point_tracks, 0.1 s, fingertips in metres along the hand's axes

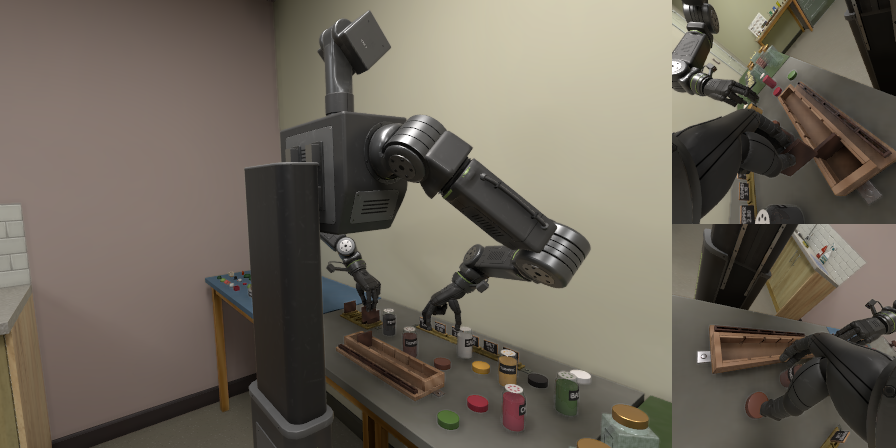R 287 273 981, 4 99 11, -97 1 24, 58, tips 13 4 105, 20 74 106, 5 75 105, -8 34 56, -18 33 50. L 101 263 1155, 12 99 11, -55 -3 84, 0, tips 13 -34 104, 20 -46 105, 5 -46 105, -8 -33 48, -15 -29 51. Base. Camera 1341, -3 -99 -11
0: (442.0, 281.2, 0.967)
1: (457.5, 325.7, 0.971)
2: (427.1, 324.0, 0.990)
3 thumb: (0.013, 0.004, 0.105)
4 index: (0.020, 0.074, 0.106)
5 middle: (0.005, 0.075, 0.105)
6 ring: (-0.008, 0.034, 0.056)
7 little: (-0.018, 0.033, 0.050)
10: (362.7, 269.2, 1.141)
11: (365.1, 305.5, 1.163)
12: (369.1, 306.9, 1.147)
13 thumb: (0.013, -0.034, 0.104)
14 index: (0.020, -0.046, 0.105)
15 middle: (0.005, -0.046, 0.105)
16 ring: (-0.008, -0.033, 0.048)
17 little: (-0.015, -0.029, 0.051)
base: (0.000, 0.000, 0.000)

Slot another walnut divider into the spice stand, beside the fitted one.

0: (442.0, 281.2, 0.967)
1: (457.5, 325.7, 0.971)
2: (427.2, 324.0, 0.990)
4 index: (0.020, 0.074, 0.105)
7 little: (-0.017, 0.033, 0.050)
10: (366.2, 275.7, 1.081)
11: (369.6, 313.7, 1.103)
12: (373.8, 315.2, 1.086)
13 thumb: (0.017, -0.065, 0.086)
14 index: (0.016, -0.030, 0.097)
15 middle: (0.003, -0.029, 0.095)
17 little: (-0.014, -0.029, 0.051)
